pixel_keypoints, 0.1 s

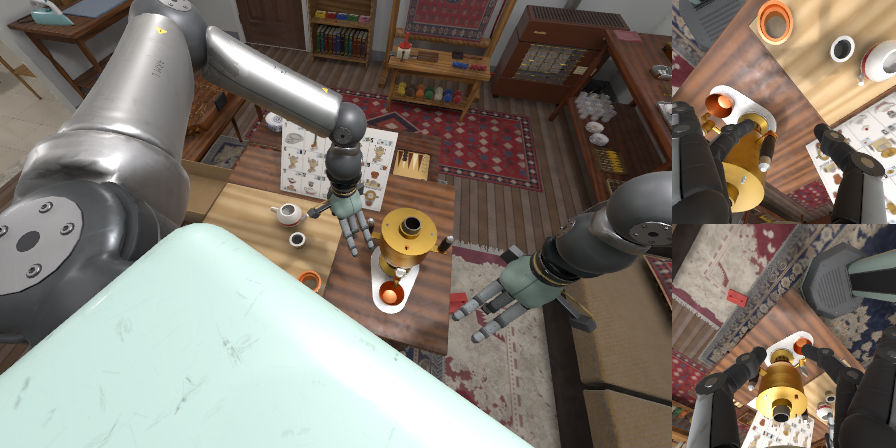R 326 147 534, 0 53 85, -82 48 -30, 40, tips 0 -30 145, 23 103 129, 0 28 147, -23 102 129. L 19 -3 734, 1 53 85, -50 -73 47, 69, tips 0 45 145, 23 -100 132, 0 -42 147, -23 -103 129. Base. Head 35 58. Camera 873, 0 -53 -85

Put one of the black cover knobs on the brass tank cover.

R699575501671595503650622499t500499500i500499500m500501500r500500500 L481462529478485522491516528t500500500i500496496m500499500r500500500 B500500500
